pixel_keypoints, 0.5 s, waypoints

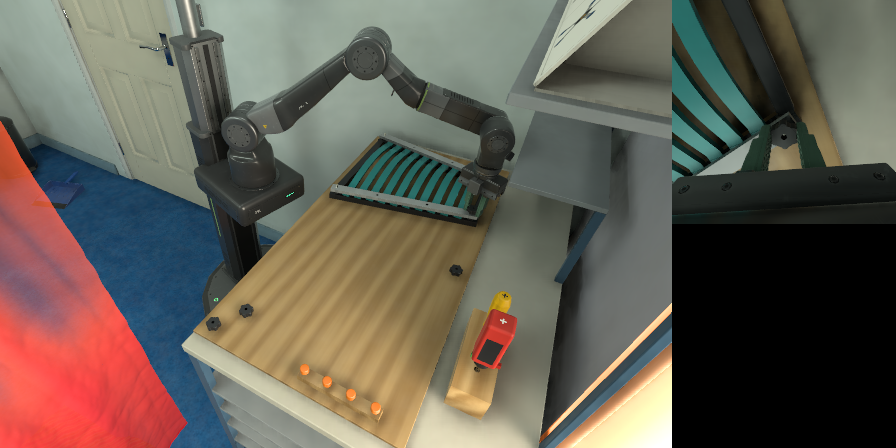R 383 -42 1074, -1 74 67, 67 50 -54, 28. Base. Camera 745, 1 -74 -67

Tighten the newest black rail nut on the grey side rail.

R647423500626468505645484495 B500500500
